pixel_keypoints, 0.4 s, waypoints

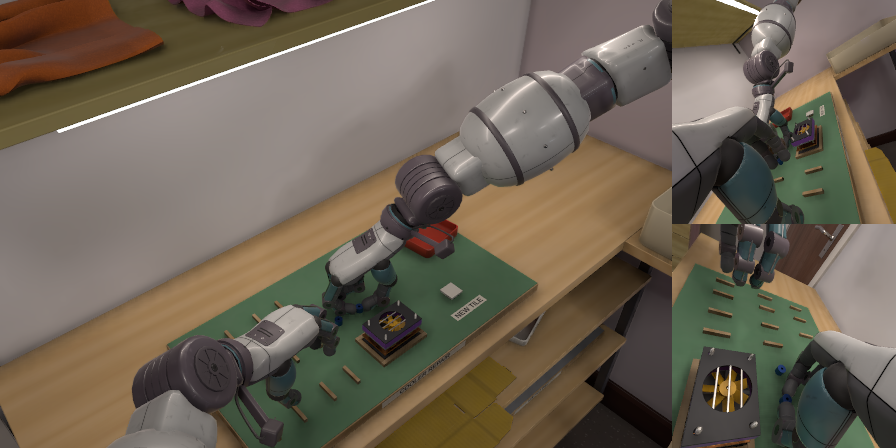R 39 147 1056, 3 78 63, -99 13 -11, 0, tips 24 43 133, 27 72 135, 8 56 79. L -41 204 867, 21 54 81, -47 78 -40, 62, tips 21 -17 153, 33 -99 154, 9 -99 154. Base. Camera 799, -3 -78 -63

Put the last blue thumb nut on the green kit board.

R521549500529624500515627500t500499500i500501500m500500500 L447664500455754499485675501t500500500i500500500m500500500 B500500500
